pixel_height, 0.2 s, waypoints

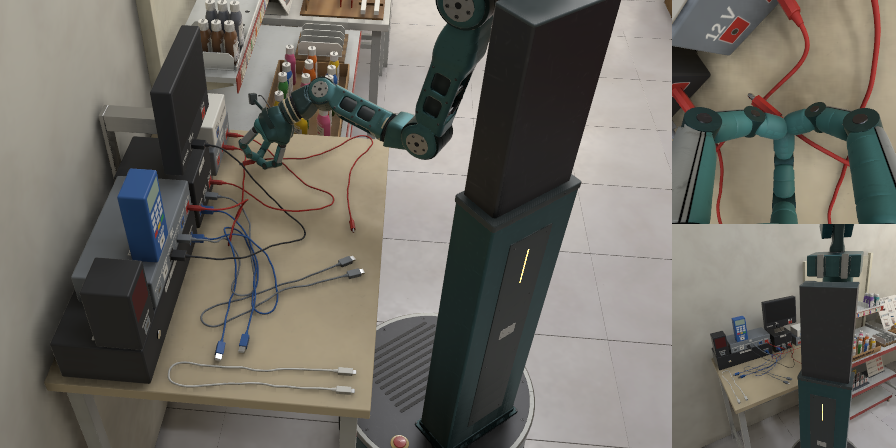R -176 1183 1460, -43 90 -1, 87 42 26, 0, tips 0 -6 135, 7 4 139, -7 4 139. Base. Camera 1220, 1 69 72, 100 -1 0

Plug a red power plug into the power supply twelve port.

R255159034496513503518t500514488i473484471m527484471 B500500500
